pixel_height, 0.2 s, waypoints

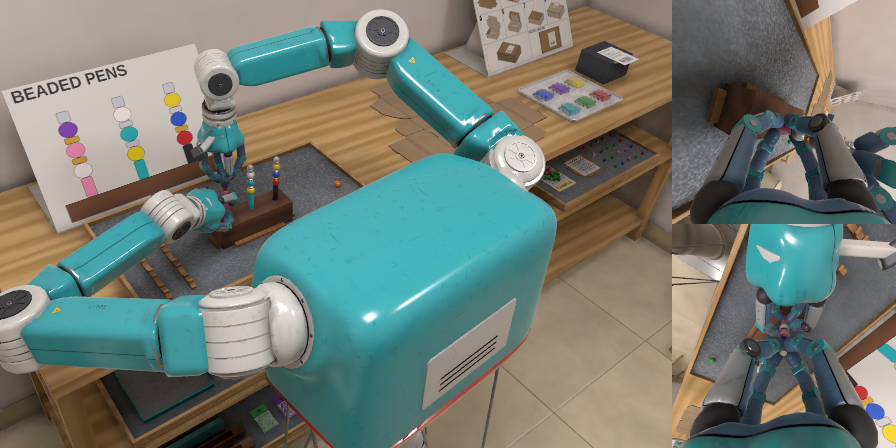R -174 751 1014, 0 100 1, -46 0 89, 7, tips 0 -9 124, 9 0 123, 0 11 123, -11 0 123. L -179 827 1012, 31 53 79, -54 -59 60, 11, tips 0 9 123, 9 0 123, 0 -15 123, -17 0 123. Base. Camera 930, 4 65 76, 100 -6 0

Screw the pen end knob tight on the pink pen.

R223174180500553500493t500509496i489500494m499488493r513500493 L222206103500500500489t501493497i493499497m504511495r508496496 B500500500
